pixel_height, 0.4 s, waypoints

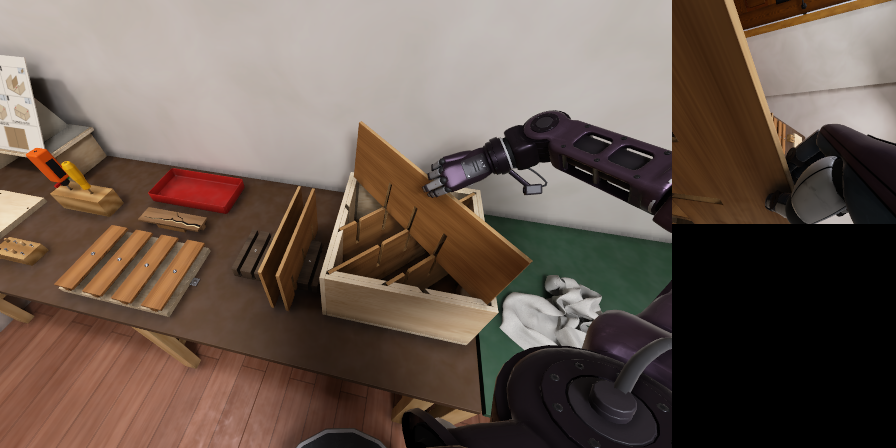R 196 400 441, -37 79 50, -86 -8 -51, 3, tips 12 29 104, 20 44 106, 5 45 105, -8 34 51, -17 32 46. Base. Head -24 49. Camera 745, 0 76 66, 100 0 0

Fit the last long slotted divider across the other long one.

R418224230496500497497t506535481i494482490m499484490r500500500l500500500 B500500500 E501500
